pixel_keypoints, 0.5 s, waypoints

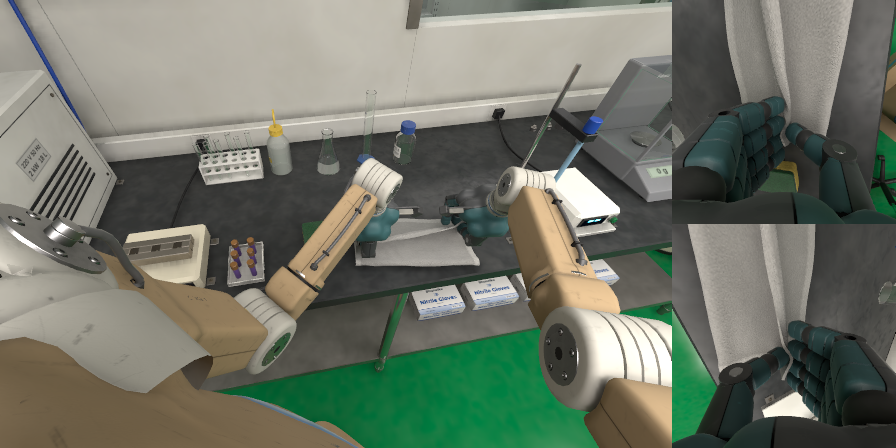R 337 3 822, -1 25 97, -3 -97 25, 0, tips 0 -7 179, 43 16 183, 14 16 183, -14 16 183, -43 16 183. L 77 35 820, 0 42 91, 3 91 -42, 0, tips 0 16 180, 43 -10 183, 14 -10 183, -14 -10 183, -43 -10 183. Camera 689, 0 -66 -75

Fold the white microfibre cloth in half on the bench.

R647481500627516494624486505t500474501i500513501m500513501r500513501l500513501 L532489500528534491527504509t500517500i500481500m500481500r500481500l500482500
